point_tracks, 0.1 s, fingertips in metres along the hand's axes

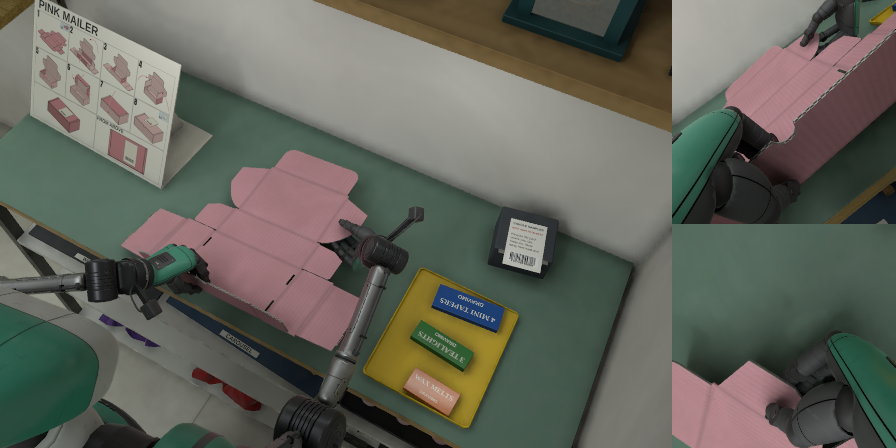R 19 6 1359, -62 -48 62, 38 52 77, 0, tips 17 38 124, 24 52 126, 5 50 123, -12 47 122, -27 49 109. L -266 120 1264, 27 48 83, -64 73 -22, 0, tips 16 -39 122, 21 -52 125, 5 -49 125, -13 -47 121, -28 -49 109. Base. Camera 1208, 1 -54 -84
0: (381.9, 254.8, 1.284)
1: (342.4, 223.5, 1.351)
2: (345.9, 228.4, 1.367)
3 thumb: (0.017, 0.038, 0.124)
4 index: (0.024, 0.052, 0.126)
5 middle: (0.005, 0.050, 0.123)
6 ring: (-0.012, 0.047, 0.122)
7 little: (-0.027, 0.049, 0.109)
10: (170.1, 257.1, 1.164)
11: (195.9, 287.8, 1.261)
12: (202.9, 280.1, 1.266)
13 thumb: (0.016, -0.039, 0.122)
14 index: (0.021, -0.052, 0.125)
15 middle: (0.005, -0.049, 0.125)
16 ring: (-0.013, -0.047, 0.121)
17 little: (-0.028, -0.049, 0.109)
base: (0.000, 0.000, 0.000)

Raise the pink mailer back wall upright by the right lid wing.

0: (382.0, 252.3, 1.295)
1: (341.0, 219.9, 1.354)
2: (344.8, 223.6, 1.370)
3 thumb: (0.017, 0.057, 0.116)
4 index: (0.020, 0.038, 0.120)
5 middle: (0.004, 0.048, 0.122)
6 ring: (-0.012, 0.048, 0.122)
7 little: (-0.028, 0.050, 0.109)
10: (180.1, 266.0, 1.180)
11: (200.6, 292.5, 1.284)
12: (207.5, 284.9, 1.288)
13 thumb: (0.015, -0.064, 0.110)
14 index: (0.019, -0.031, 0.114)
15 middle: (0.005, -0.039, 0.119)
